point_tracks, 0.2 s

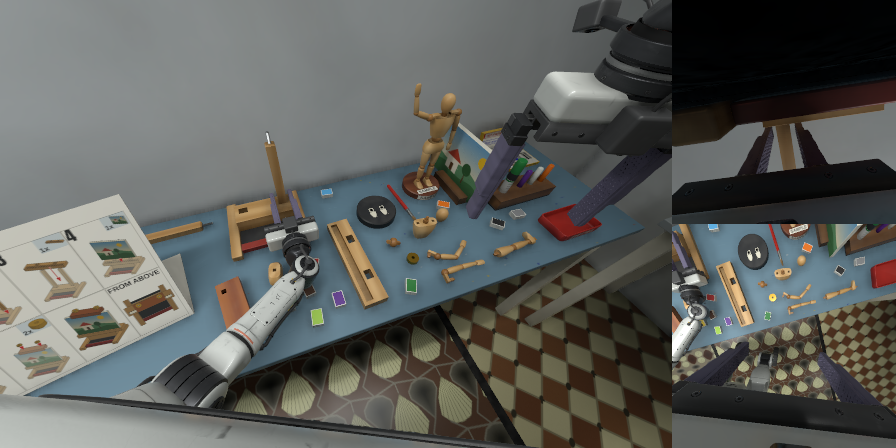R 261 -18 355, 0 63 78, 100 7 -6, 128. L -157 -79 751, -32 -73 60, -95 25 -21, 40. Base. Camera 607, 0 -63 -78
0: (594.1, 129.9, 0.262)
1: (470.4, 206.0, 0.359)
2: (583.0, 213.6, 0.350)
10: (289.5, 226.4, 0.679)
11: (270.2, 198.0, 0.744)
12: (290.7, 193.3, 0.757)
base: (0.000, 0.000, 0.000)

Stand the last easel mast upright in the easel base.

0: (593.9, 129.7, 0.262)
1: (470.3, 205.8, 0.359)
2: (582.9, 213.4, 0.351)
10: (290.2, 229.1, 0.673)
11: (270.7, 200.2, 0.739)
12: (291.4, 195.5, 0.751)
